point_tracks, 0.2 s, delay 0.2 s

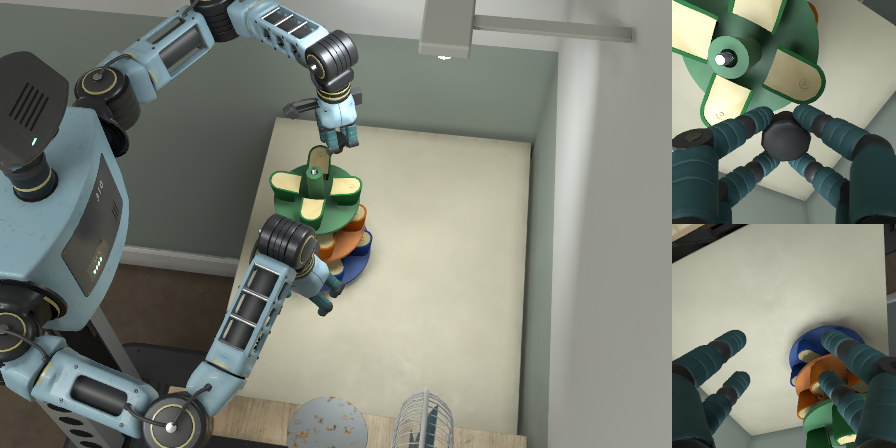R -45 117 1451, 12 41 90, -86 -41 30, 55, tips 19 -36 131, 19 36 131, -19 36 131, -19 -36 131. L 2 -156 1576, 4 54 84, -29 -80 53, 13, tips 21 14 129, 19 -15 130, -19 -10 128, -19 11 129. Base. Camera 1537, -4 -54 -84
0: (297.1, 265.3, 1.343)
1: (327.4, 300.7, 1.440)
2: (290.0, 281.8, 1.463)
3: (0.019, -0.036, 0.131)
4: (0.019, 0.036, 0.131)
5: (-0.019, 0.036, 0.131)
6: (-0.019, -0.036, 0.131)
10: (333.3, 96.1, 1.475)
11: (333.5, 132.5, 1.584)
12: (338.7, 145.9, 1.567)
13: (0.021, 0.014, 0.129)
14: (0.019, -0.015, 0.130)
15: (-0.019, -0.010, 0.128)
16: (-0.019, 0.011, 0.129)
base: (0.000, 0.000, 0.000)

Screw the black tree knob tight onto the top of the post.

0: (297.0, 265.6, 1.343)
1: (327.5, 301.0, 1.440)
2: (289.8, 282.0, 1.462)
10: (307.6, 107.2, 1.415)
11: (311.2, 146.8, 1.521)
12: (312.4, 155.7, 1.510)
13: (0.018, -0.006, 0.119)
14: (0.021, 0.018, 0.109)
15: (-0.017, 0.014, 0.114)
16: (-0.017, -0.016, 0.113)
